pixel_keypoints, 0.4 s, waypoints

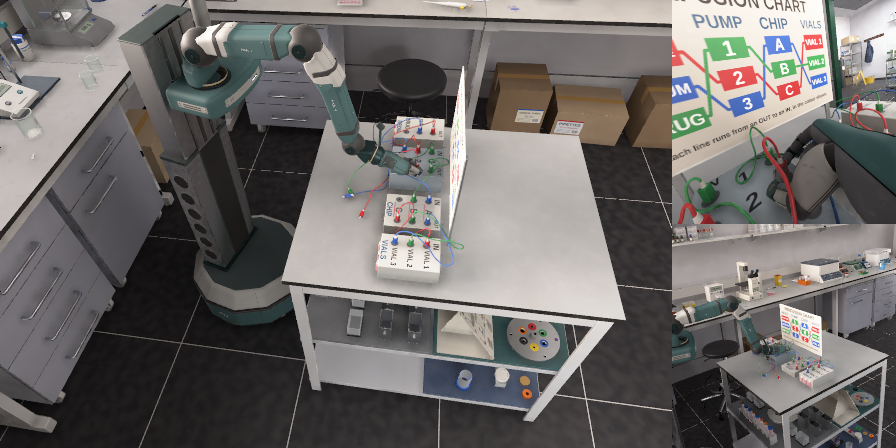R 276 -187 1574, 79 8 61, 44 61 -66, 2, tips 20 34 106, 18 56 109, 7 45 63. Base. Camera 1173, -5 -65 -76

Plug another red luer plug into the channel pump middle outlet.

R555411507579418505581421509t500516490i504483489m500500500 B500500500
